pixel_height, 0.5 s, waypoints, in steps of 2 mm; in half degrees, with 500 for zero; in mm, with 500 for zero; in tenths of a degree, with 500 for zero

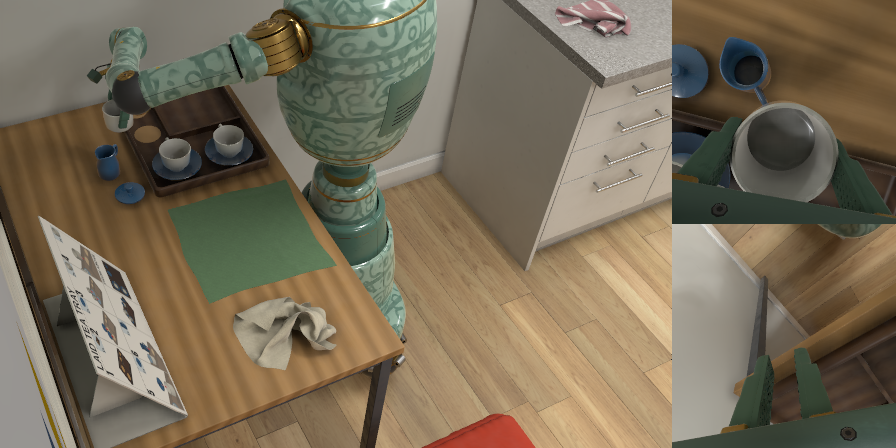R -75 1412 1915, -26 97 -1, 4 0 -100, 20. L -477 1397 1659, -23 97 -12, -50 -1 87, 73. Base. Camera 2301, 5 73 68, 100 -6 0

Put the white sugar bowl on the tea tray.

R277066444 L149104435500532500490 B500500500
